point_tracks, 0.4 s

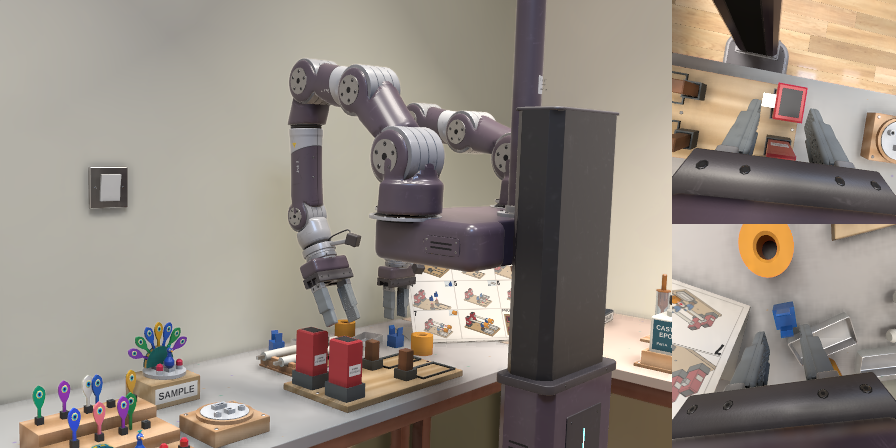R 153 228 1958, -3 99 11, -73 5 -68, 38. L 12 186 1523, 32 91 -26, -71 5 -70, 53. Base. Camera 509, 2 -99 -10
0: (396.2, 265.7, 1.945)
1: (402.1, 310.4, 1.978)
2: (386.9, 313.3, 1.938)
10: (321.9, 260.7, 1.554)
11: (327.8, 318.7, 1.498)
12: (353.5, 313.6, 1.548)
base: (0.000, 0.000, 0.000)

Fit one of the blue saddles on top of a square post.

0: (396.5, 284.8, 1.944)
1: (403.4, 328.9, 1.979)
2: (385.9, 332.7, 1.935)
10: (321.8, 260.7, 1.554)
11: (327.8, 318.8, 1.498)
12: (353.4, 313.7, 1.549)
